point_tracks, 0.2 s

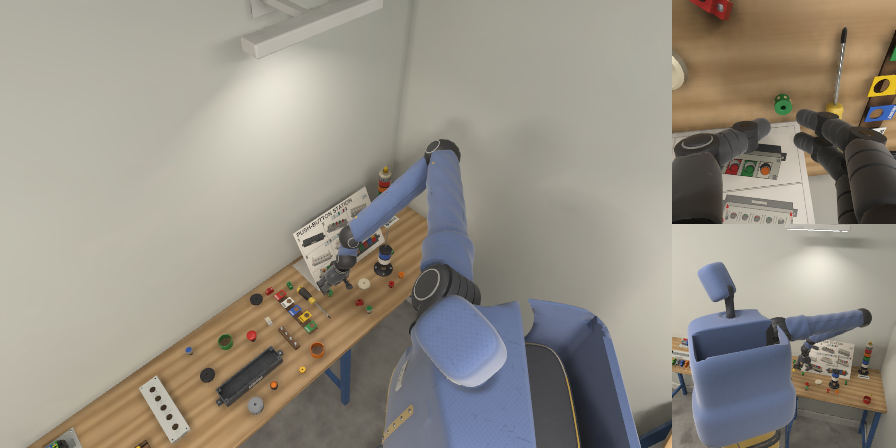R -24 262 1794, -24 50 83, -81 37 -45, 28, tips 0 -27 175, 15 23 177, -15 23 177. Base. Camera 2386, -1 -66 -75
0: (336.3, 273.1, 1.694)
1: (334.0, 281.8, 1.805)
2: (324.9, 286.7, 1.784)
3: (0.000, -0.027, 0.175)
4: (0.015, 0.023, 0.177)
5: (-0.015, 0.023, 0.177)
base: (0.000, 0.000, 0.000)

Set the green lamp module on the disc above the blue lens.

0: (336.3, 273.7, 1.696)
1: (334.5, 282.0, 1.808)
2: (324.4, 287.5, 1.784)
3: (0.000, -0.028, 0.177)
4: (0.015, 0.027, 0.178)
5: (-0.015, 0.027, 0.178)
